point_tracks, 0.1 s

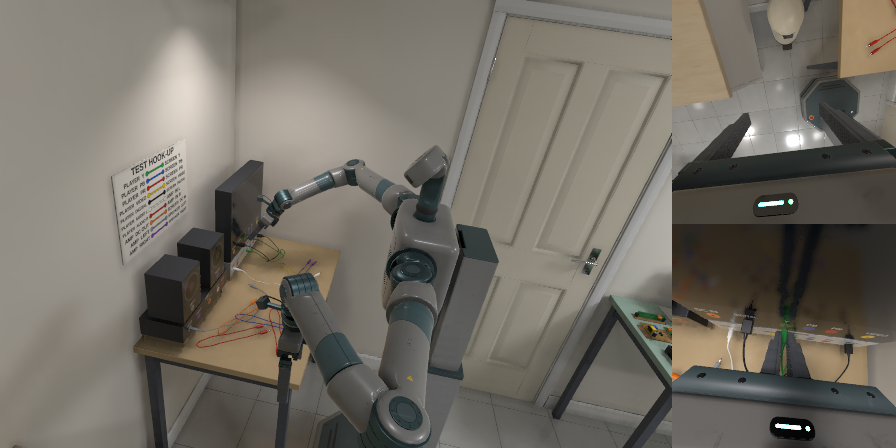R -391 57 1880, -64 63 43, 17 -44 88, 10. L -113 372 1003, -13 88 46, 16 -44 88, 128. Base. Camera 1918, 13 -88 -46
0: (265.2, 218.9, 1.828)
1: (249.3, 236.9, 1.867)
2: (251.6, 233.9, 1.893)
10: (293.2, 337.2, 0.948)
11: (296.5, 352.0, 1.069)
12: (281.0, 398.2, 0.938)
base: (0.000, 0.000, 0.000)

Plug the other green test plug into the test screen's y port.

0: (263.3, 218.5, 1.829)
1: (247.8, 236.0, 1.872)
2: (249.3, 234.0, 1.890)
10: (293.1, 337.2, 0.948)
11: (296.4, 352.1, 1.069)
12: (280.9, 398.3, 0.938)
